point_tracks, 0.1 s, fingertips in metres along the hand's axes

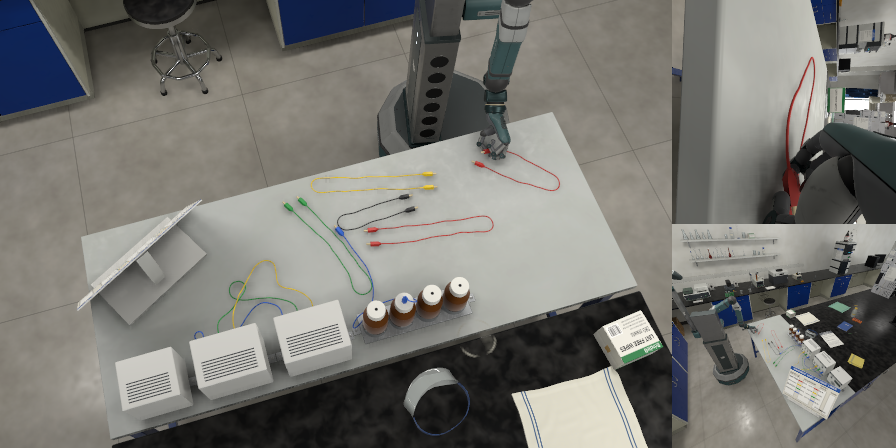R 468 -217 2213, -50 72 48, 66 68 -33, 5, tips 17 34 104, 18 62 106, 6 45 65. Base. Camera 1943, -3 -41 -91
0: (507.0, 124.4, 2.155)
1: (480.7, 151.8, 2.217)
2: (486.4, 156.8, 2.209)
3 thumb: (0.017, 0.034, 0.104)
4 index: (0.018, 0.062, 0.106)
5 middle: (0.006, 0.045, 0.065)
base: (0.000, 0.000, 0.000)

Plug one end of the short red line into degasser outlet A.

0: (506.9, 124.7, 2.157)
1: (480.8, 152.2, 2.219)
2: (485.8, 156.7, 2.212)
3 thumb: (0.017, 0.037, 0.106)
4 index: (0.018, 0.059, 0.108)
5 middle: (0.006, 0.044, 0.075)
